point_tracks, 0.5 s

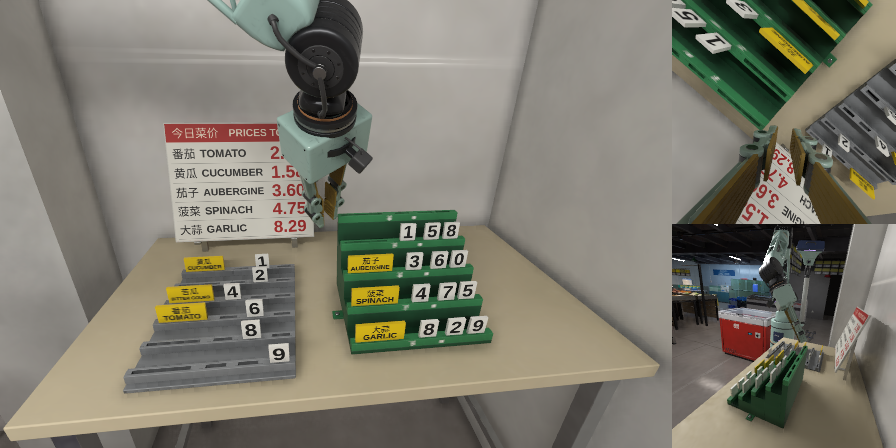R -24 -25 675, -4 54 84, -78 51 -36, 22. Base. Camera 456, 1 -91 -41
0: (323.6, 171.0, 0.574)
1: (331.3, 205.6, 0.682)
2: (315.0, 215.8, 0.667)
base: (0.000, 0.000, 0.000)

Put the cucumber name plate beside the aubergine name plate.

0: (278.6, 172.4, 0.613)
1: (290.7, 212.2, 0.712)
2: (278.3, 224.0, 0.687)
